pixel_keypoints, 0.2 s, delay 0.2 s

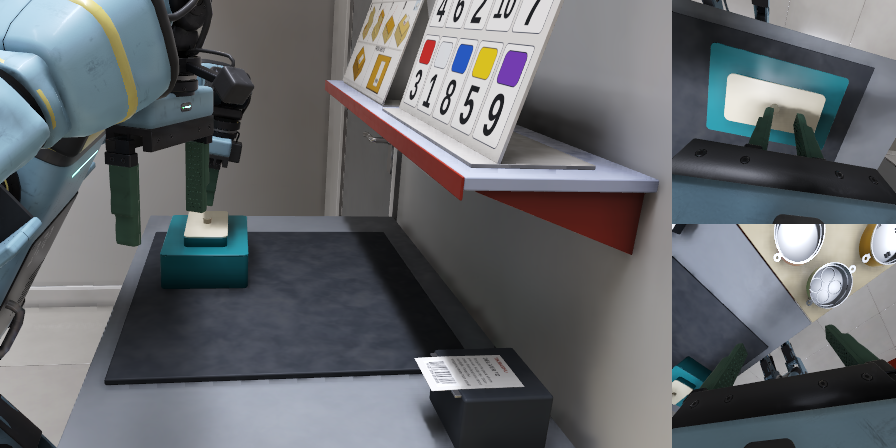R -167 -9 631, -6 95 30, -30 27 -91, 110. L -244 -53 1238, -22 94 26, -16 -30 94, 30. Base. Camera 1330, 5 -95 -30

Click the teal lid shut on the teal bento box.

R327299501 L384316543374400545373410539 B500500500
